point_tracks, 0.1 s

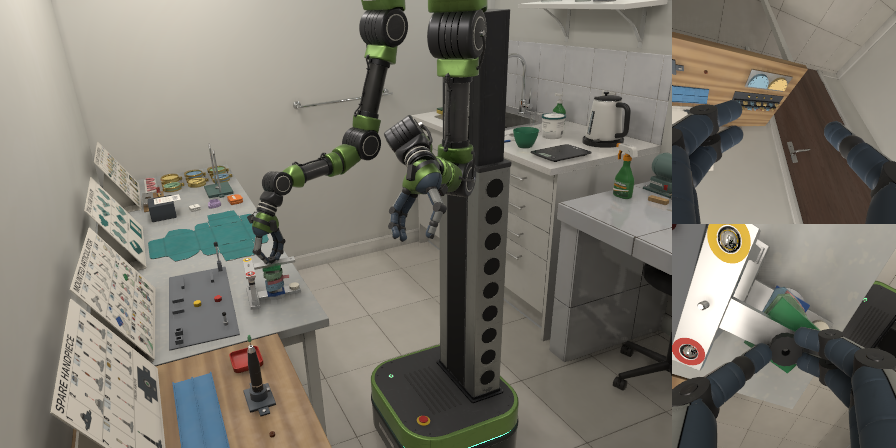R -206 104 1718, 9 91 41, 65 -36 66, 18, tips 0 -18 145, 12 17 146, -12 17 146. L 163 16 1126, -17 97 -20, 63 -5 -78, 67, tips 0 42 145, 12 -42 147, -12 -41 147. Base. Camera 1705, -8 -91 -40
0: (264.0, 221.2, 1.670)
1: (265.0, 258.4, 1.706)
2: (273.9, 253.5, 1.731)
3: (0.000, -0.018, 0.145)
4: (0.012, 0.017, 0.146)
5: (-0.012, 0.017, 0.146)
10: (421.7, 175.6, 1.150)
11: (429.8, 229.9, 1.092)
12: (398.7, 231.6, 1.160)
13: (0.000, 0.042, 0.145)
14: (0.012, -0.042, 0.147)
15: (-0.012, -0.041, 0.147)
base: (0.000, 0.000, 0.000)

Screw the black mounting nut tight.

0: (264.2, 221.2, 1.668)
1: (266.8, 257.4, 1.710)
2: (272.1, 254.3, 1.726)
3: (0.000, -0.013, 0.144)
4: (0.012, 0.012, 0.145)
5: (-0.012, 0.013, 0.145)
10: (421.9, 175.6, 1.150)
11: (430.1, 229.9, 1.092)
12: (398.8, 231.6, 1.160)
15: (-0.012, -0.042, 0.147)
